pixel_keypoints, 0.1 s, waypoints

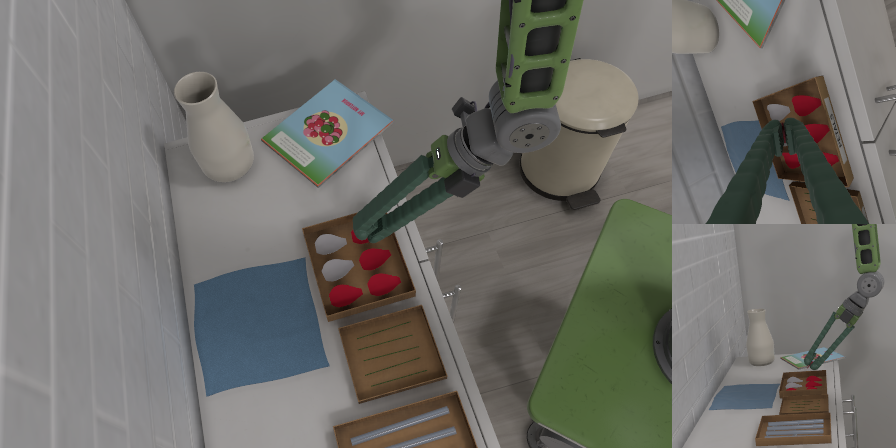R 56 3 944, -54 44 72, 84 24 49, 1. Camera 907, -10 -49 -87

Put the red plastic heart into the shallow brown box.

R573476483524524492533528488
